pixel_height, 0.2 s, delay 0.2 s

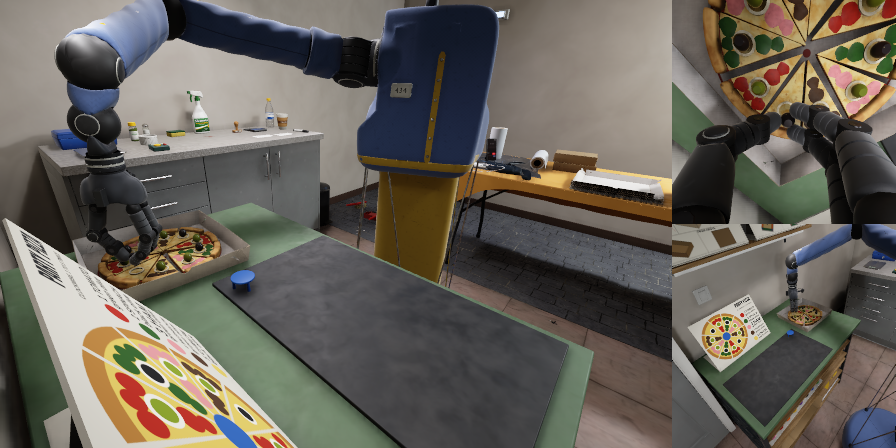R -428 334 581, -1 100 -1, 100 1 10, 7, tips 0 -15 176, 15 16 178, -15 15 178. Base. Camera 394, 1 41 91, 100 -2 0

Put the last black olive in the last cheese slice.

R131262037500500500497t500501500i500497499m500500500 B500500500
